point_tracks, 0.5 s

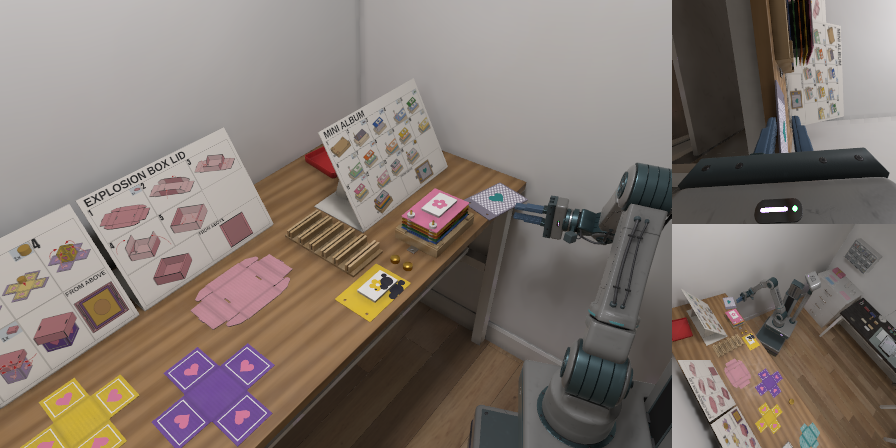R 515 -35 1437, -88 -20 42, -10 -81 -58, 22. Base. Camera 924, -5 -77 -63
0: (563.9, 218.7, 1.387)
1: (517.3, 216.4, 1.449)
2: (518.9, 204.2, 1.425)
base: (0.000, 0.000, 0.000)

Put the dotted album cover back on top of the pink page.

0: (551.8, 219.1, 1.423)
1: (506.7, 214.5, 1.481)
2: (509.0, 203.2, 1.455)
